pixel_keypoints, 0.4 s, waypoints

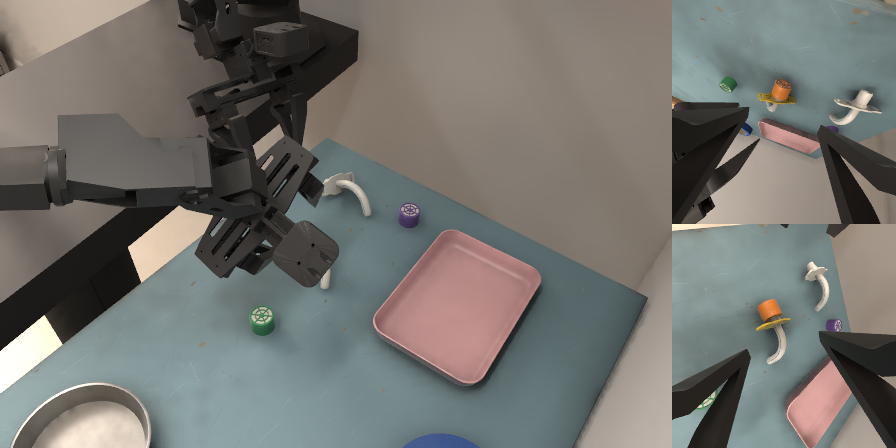R -49 4 661, 33 23 91, 61 -79 -2, 66. L -74 -82 718, 36 91 20, 67 -40 63, 66. Camera 1391, 1 -69 -73

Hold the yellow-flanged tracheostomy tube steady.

R415483532446553532489465520 L396289521460409502407441505
